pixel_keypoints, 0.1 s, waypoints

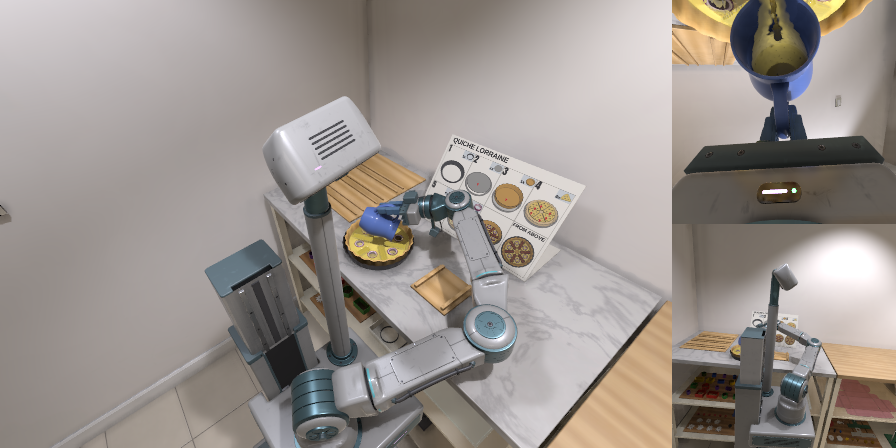R 143 -48 1034, -86 0 51, -40 63 -66, 13. Base. Camera 820, -10 -75 -65

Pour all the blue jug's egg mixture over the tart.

R587475500548471493547478501 B500500500
